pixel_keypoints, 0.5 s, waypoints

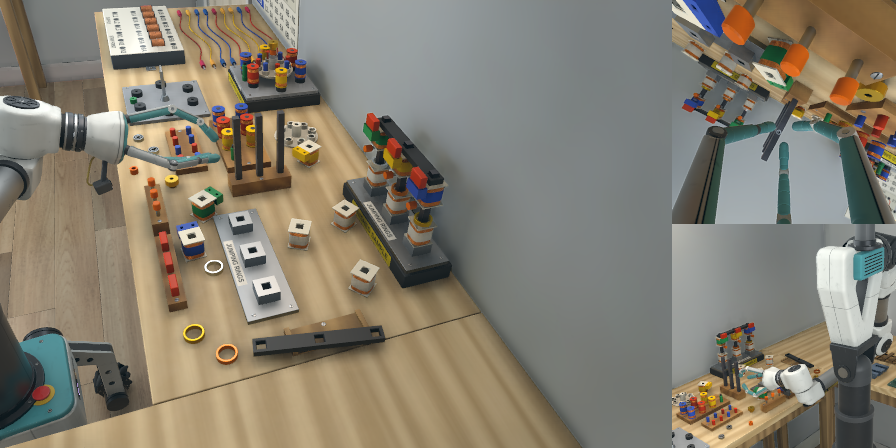R -222 -130 944, 86 6 51, -36 -63 68, 30, tips 0 -22 200, 18 10 200, -18 11 199. Base. Camera 630, 8 -76 -65

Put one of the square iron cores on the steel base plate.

R332375522402402518396377521t500500500i500500500m500500500
